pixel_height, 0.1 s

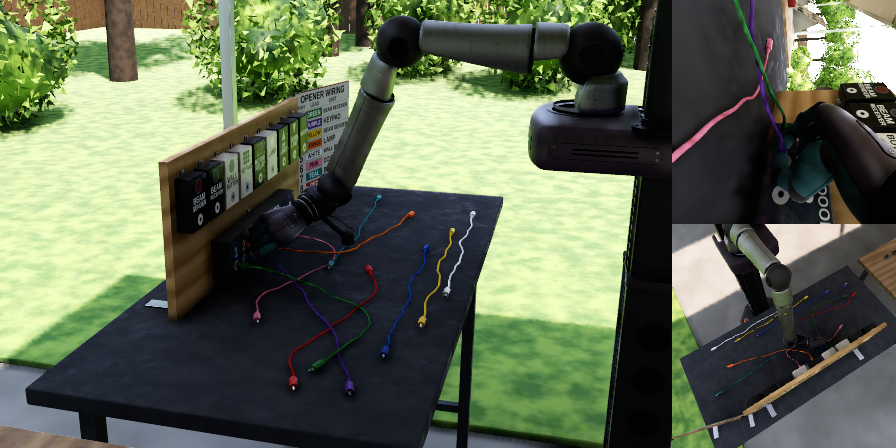R -174 601 1622, -76 65 3, -21 -21 -95, 2, tips 19 33 107, 19 56 108, 7 45 62, -10 44 56, -22 42 51. Base. Camera 645, 0 31 95, 100 0 0

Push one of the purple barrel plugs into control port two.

R246258045500500500498t500518490i504481488m500500500r500500499l501499501 B500500500
